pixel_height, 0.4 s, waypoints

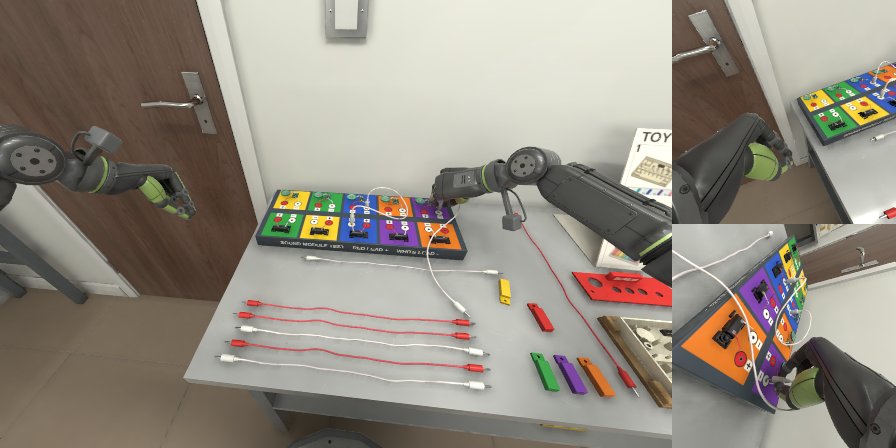R 273 399 521, 13 83 54, -98 1 22, 0, tips 15 37 123, 16 58 125, 7 45 63, -10 42 56, -22 41 51. L -299 323 395, 39 92 -2, -8 1 -100, 0, tips 14 -41 124, 18 -52 126, 6 -43 68, -10 -41 61, -21 -40 55. Base. Head 6 42. Camera 465, 0 67 74, 100 0 0

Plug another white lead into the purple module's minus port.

R440200076500500500500t501505498i501493498m500500499r500500500l500501499 L187210142500500500501t501496499i500504499m500500500r500500500l500500500 B500500500
